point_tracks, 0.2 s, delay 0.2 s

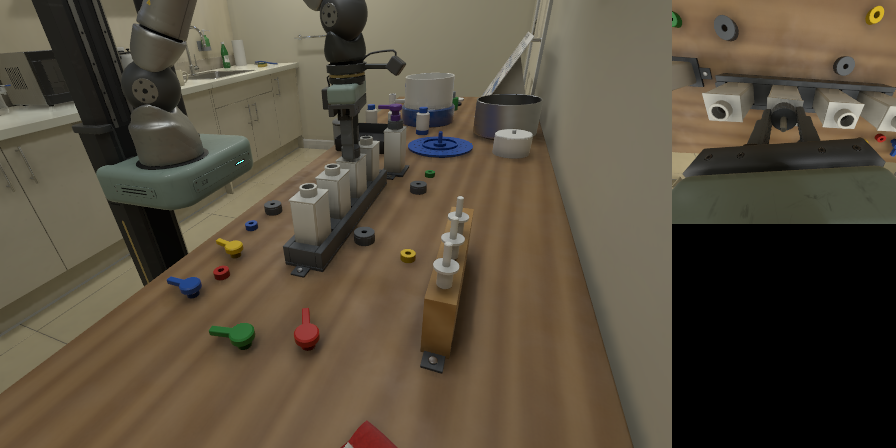R 29 -145 672, 7 87 48, -25 49 -84, 34. Base. Camera 330, -7 -87 -49
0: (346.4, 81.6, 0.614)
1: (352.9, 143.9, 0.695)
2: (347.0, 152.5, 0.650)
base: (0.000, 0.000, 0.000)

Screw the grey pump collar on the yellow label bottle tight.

0: (346.4, 81.6, 0.614)
1: (353.9, 142.8, 0.701)
2: (345.9, 153.7, 0.644)
